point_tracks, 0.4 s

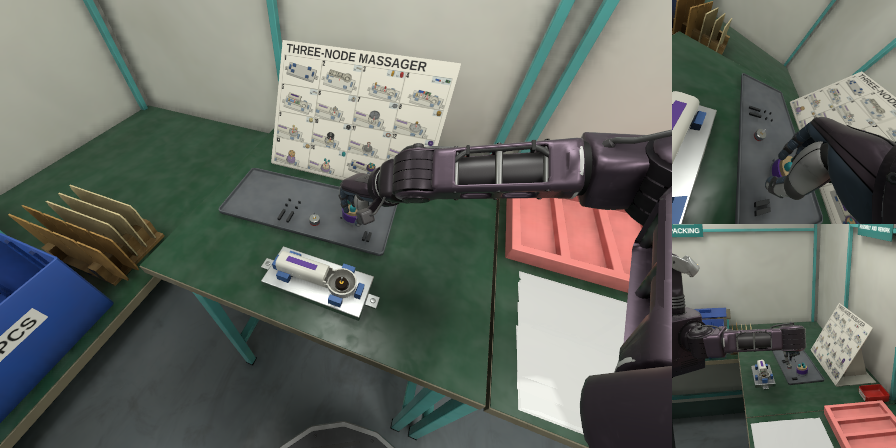R 31 -20 581, -8 60 79, -58 -68 46, 15, tips 13 19 105, 13 56 105, 5 37 62, -8 34 56, -18 33 50. Base. Camera 1315, 0 -65 -76
0: (359.3, 167.2, 0.485)
1: (356.1, 219.0, 0.573)
2: (345.4, 207.2, 0.589)
3: (0.013, 0.019, 0.105)
4: (0.013, 0.056, 0.105)
5: (0.005, 0.037, 0.062)
6: (-0.008, 0.034, 0.056)
7: (-0.018, 0.033, 0.050)
base: (0.000, 0.000, 0.000)

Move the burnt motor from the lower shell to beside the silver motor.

0: (354.4, 179.2, 0.459)
1: (350.5, 231.6, 0.546)
2: (345.5, 220.1, 0.562)
3: (0.013, 0.025, 0.104)
4: (0.013, 0.053, 0.105)
5: (0.005, 0.037, 0.061)
6: (-0.008, 0.034, 0.055)
7: (-0.017, 0.033, 0.050)
